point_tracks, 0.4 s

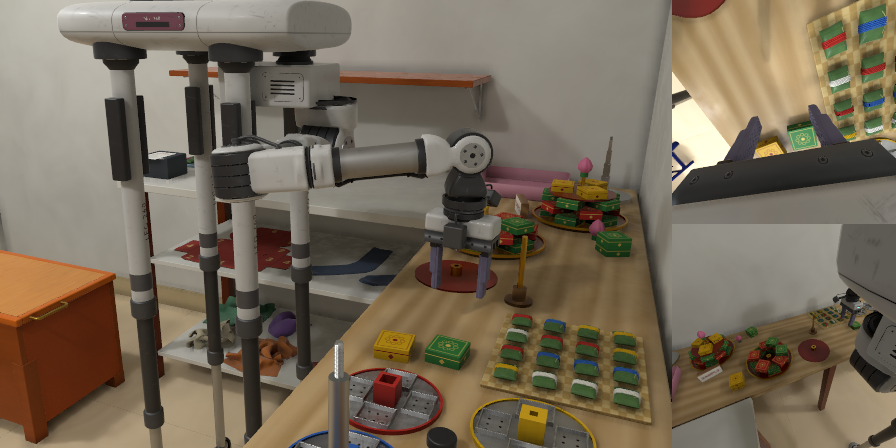R 202 100 989, 0 95 31, 86 16 -49, 67. Base. Camera 479, 1 -95 -30
0: (462.4, 214.3, 0.952)
1: (432.8, 278.4, 1.010)
2: (483.0, 289.4, 0.968)
base: (0.000, 0.000, 0.000)

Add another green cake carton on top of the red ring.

0: (454.8, 239.5, 0.884)
1: (423.3, 307.2, 0.940)
2: (477.5, 319.6, 0.900)
